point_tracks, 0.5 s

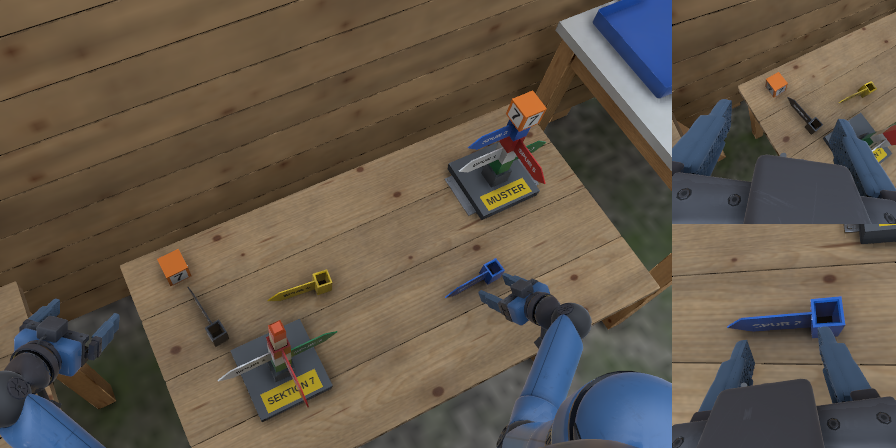R 361 145 1521, -45 -21 87, 81 -51 30, 62. L -418 154 1121, 16 -38 91, 97 22 -7, 94. Base. Camera 1504, 4 -45 -89
0: (533.2, 304.5, 1.417)
1: (482.1, 297.5, 1.509)
2: (509.0, 278.0, 1.533)
10: (42.6, 356.0, 1.011)
11: (115.1, 323.9, 1.116)
12: (50.1, 307.8, 1.125)
base: (0.000, 0.000, 0.000)

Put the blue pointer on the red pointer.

0: (545.5, 303.9, 1.437)
1: (496.7, 293.5, 1.534)
2: (525.6, 277.5, 1.554)
10: (42.6, 355.9, 1.011)
11: (115.1, 323.8, 1.116)
12: (50.1, 307.8, 1.125)
